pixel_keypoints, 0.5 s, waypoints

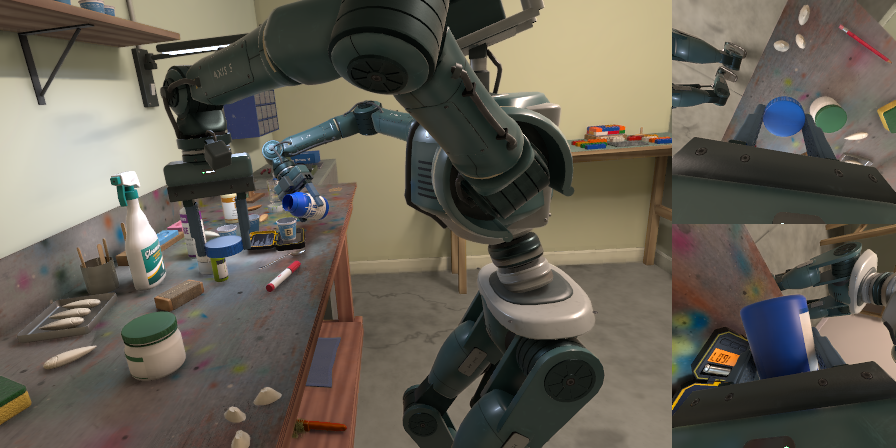R -72 -39 1210, 53 82 -22, 65 -56 -50, 65. L -160 27 607, 10 95 29, -97 16 -18, 51. Base. Camera 392, -10 -95 -29

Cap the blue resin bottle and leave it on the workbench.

R456425506463487491482465501 L372402499364533500411522499 B500500500
